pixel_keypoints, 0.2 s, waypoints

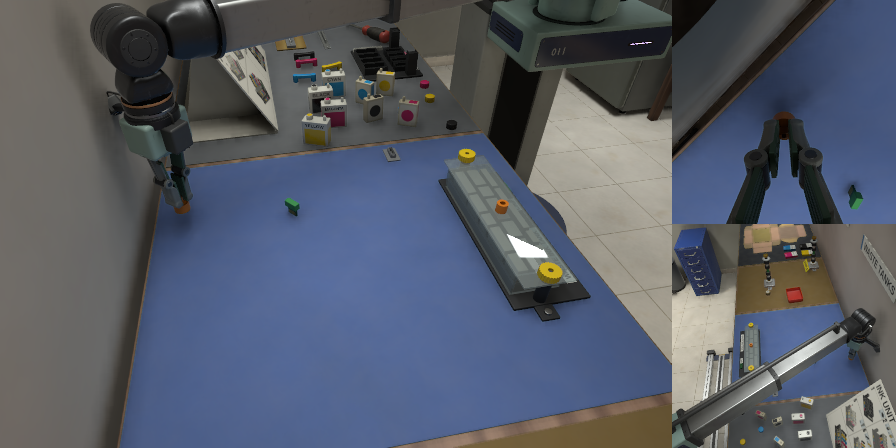R -237 -46 699, 3 75 66, 51 -58 64, 8. Base. Camera 480, -2 -75 -66

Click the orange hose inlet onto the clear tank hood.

R349297440363422449374409446 B500500500
